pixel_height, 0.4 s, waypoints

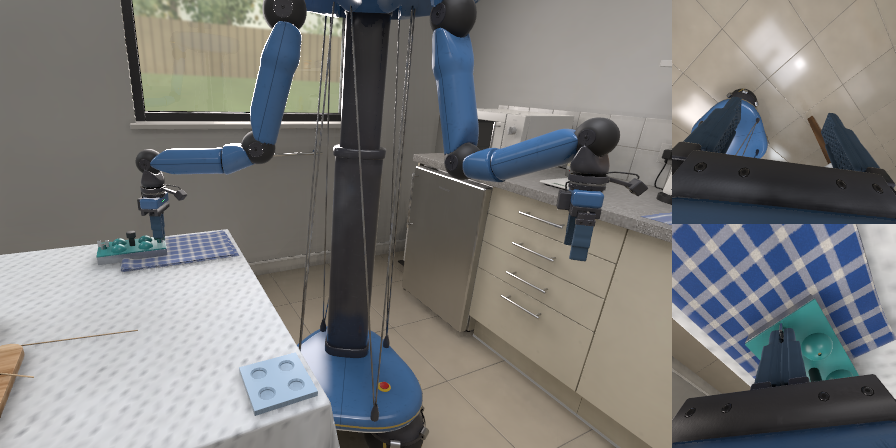R -530 466 1127, 1 100 0, 3 0 -100, 3. L 514 300 748, 3 100 -8, -42 -6 -91, 94. Base. Camera 526, 2 34 94, 100 -5 0

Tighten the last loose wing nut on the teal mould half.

R158232059500504500502 L574246226 B500500500
